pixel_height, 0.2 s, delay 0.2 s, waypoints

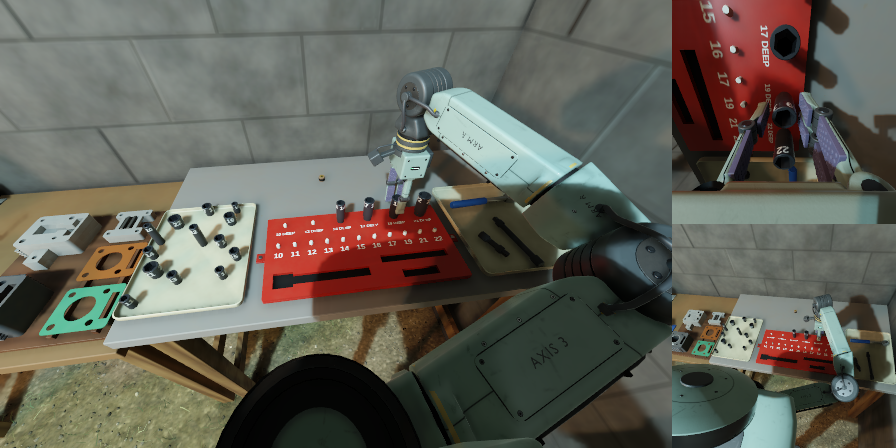R 151 391 448, 0 100 0, -13 0 99, 38. Base. Camera 459, 0 73 69, 100 0 0

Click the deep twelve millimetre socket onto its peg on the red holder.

R396190101501500499500 B500500500
